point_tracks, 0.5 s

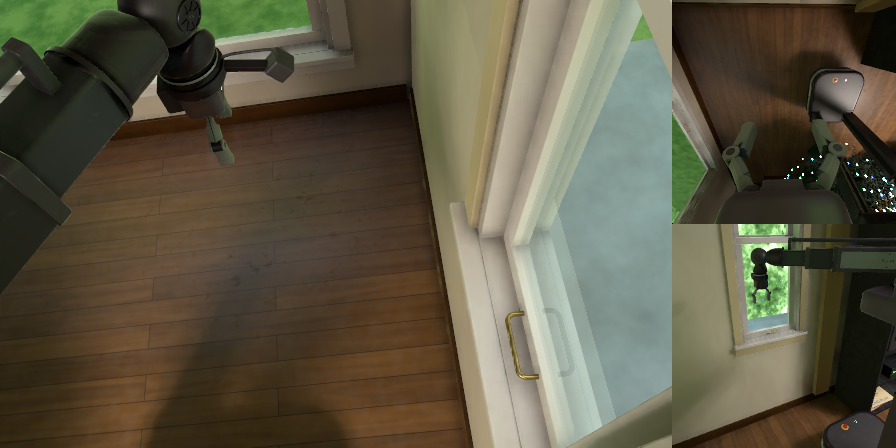R -132 -106 713, 15 48 87, 12 86 -49, 60. Camera 1735, -12 -46 -88
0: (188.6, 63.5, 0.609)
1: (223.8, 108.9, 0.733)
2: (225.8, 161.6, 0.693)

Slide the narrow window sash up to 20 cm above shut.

0: (270.2, 107.4, 0.564)
1: (307.0, 167.4, 0.675)
2: (333.5, 196.8, 0.635)
